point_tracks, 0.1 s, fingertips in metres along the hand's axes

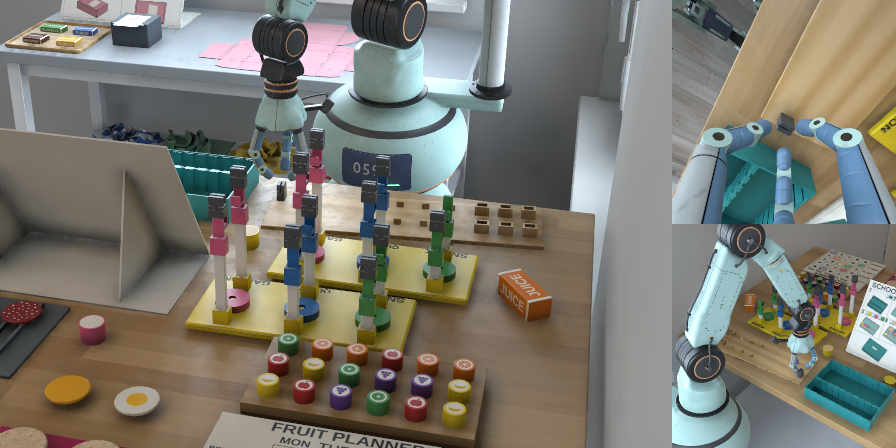R -100 -100 1913, -1 89 46, -16 45 -88, 33, tips 0 -25 147, 21 12 147, -21 12 146. Base. Camera 862, 1 -89 -46
0: (280.2, 108.1, 1.858)
1: (284.0, 163.1, 1.936)
2: (278.1, 174.8, 1.890)
3 thumb: (0.000, -0.025, 0.147)
4 index: (0.021, 0.012, 0.147)
5 middle: (-0.021, 0.012, 0.146)
base: (0.000, 0.000, 0.000)

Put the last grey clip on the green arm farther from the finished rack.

0: (280.3, 109.6, 1.859)
1: (284.0, 164.5, 1.938)
2: (278.1, 176.2, 1.891)
5 middle: (-0.022, 0.013, 0.146)
